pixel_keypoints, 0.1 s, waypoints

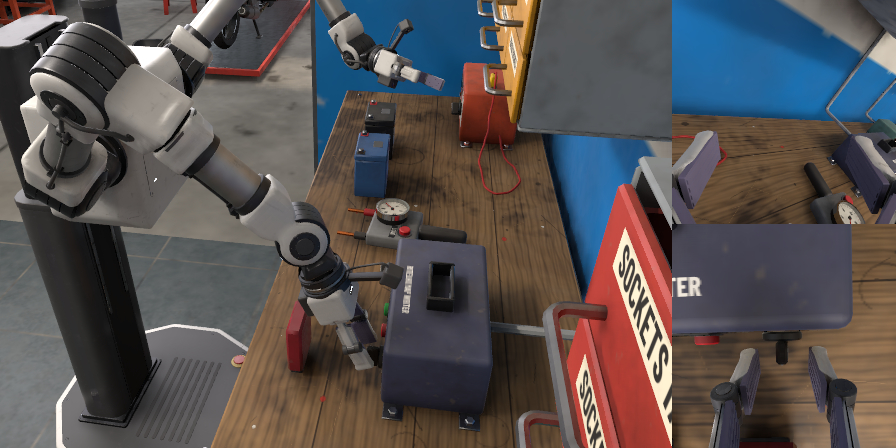R 42 182 918, 41 78 48, -15 58 -80, 40. L 209 -313 1369, 71 45 -54, -61 1 -79, 96. Camera 740, 0 -83 -56

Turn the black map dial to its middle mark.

R478553473516625475510669473 L553261500580280500606293500
